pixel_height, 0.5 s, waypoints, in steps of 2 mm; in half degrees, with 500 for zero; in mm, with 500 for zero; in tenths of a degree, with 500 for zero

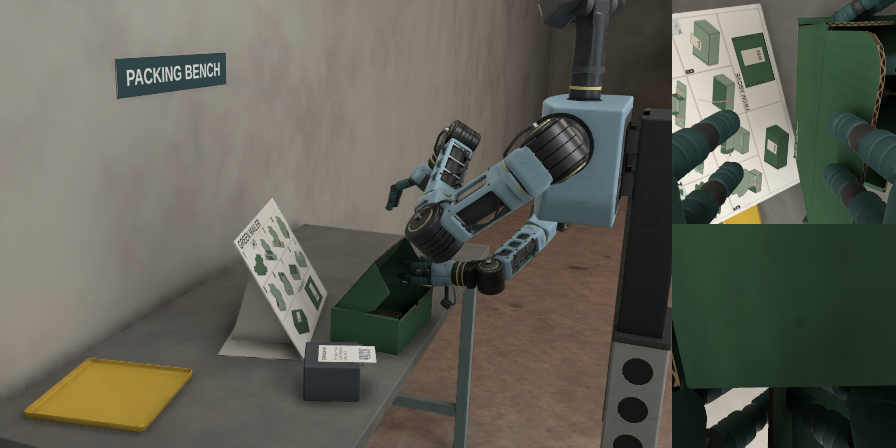R 180 589 1784, -88 8 47, -48 -6 -88, 0, tips 19 -10 130, 19 3 130, -19 7 130, -19 -6 130. L 168 427 1709, -51 83 23, 75 56 -34, 51, tips 19 33 131, 19 -34 131, -19 -34 131, -19 34 131. Base. Camera 1493, 0 26 97, 100 -2 0

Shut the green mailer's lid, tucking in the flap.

R403267452500500500500t500516492i500477485m500477485r500527482 L409237504497500495501t500500500i500500500m500500500r500501500 B500500500
